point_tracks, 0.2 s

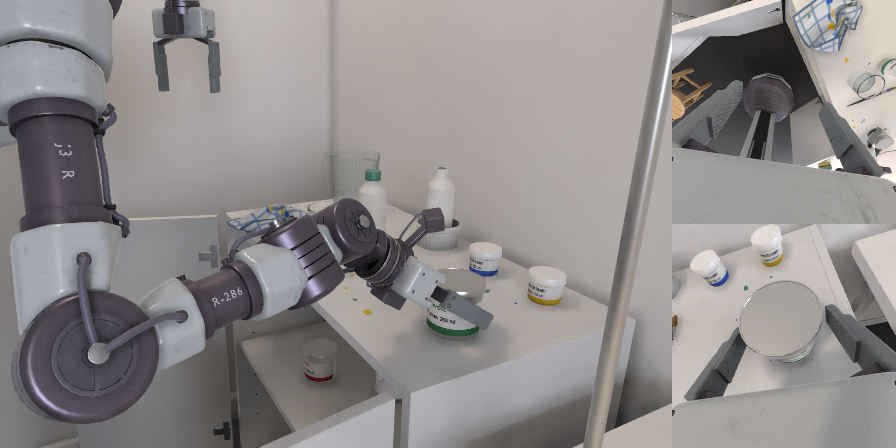R 166 109 745, 73 42 54, 46 28 -84, 104. L -286 -269 1029, -1 95 31, 95 10 -30, 104. Camera 1176, 0 -95 -31
0: (396.3, 268.1, 0.681)
1: (426.6, 283.7, 0.797)
2: (483.8, 319.4, 0.693)
10: (182.7, 18.3, 0.991)
11: (216.0, 85.2, 1.010)
12: (160.9, 83.6, 1.047)

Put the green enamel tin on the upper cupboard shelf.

0: (403.5, 272.3, 0.689)
1: (440.8, 292.4, 0.788)
2: (479.5, 316.6, 0.717)
10: (182.3, 18.4, 0.992)
11: (215.7, 85.2, 1.010)
12: (160.6, 83.7, 1.048)
